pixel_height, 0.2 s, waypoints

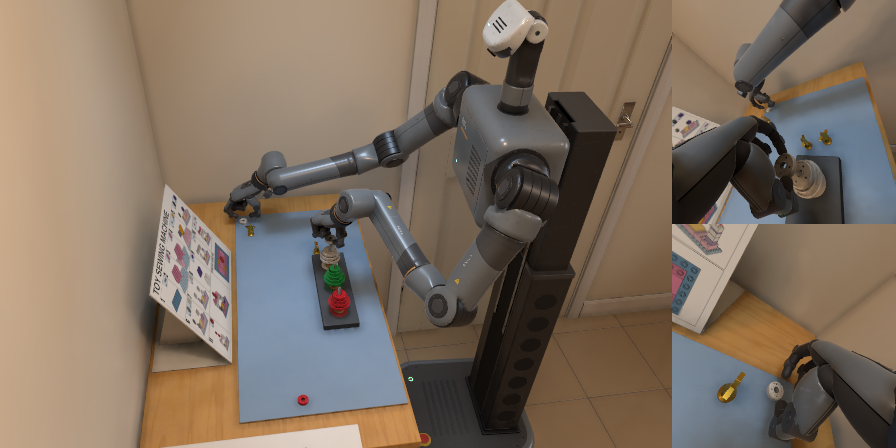R -273 1155 1470, 0 100 1, -99 0 11, 18, tips 17 22 108, 26 70 109, 6 44 75, -13 40 67. L -1 1060 1246, 0 100 0, 72 0 -70, 16, tips 17 -23 108, 26 -68 109, 6 -44 65, -13 -42 58. Base. Camera 1181, 1 63 78, 100 -2 0

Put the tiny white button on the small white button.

R243219015500500500499t500500500i500500501m500500500r500500500 L328241116500500500485t501498498i500505499m500500500r500501501 B500500500
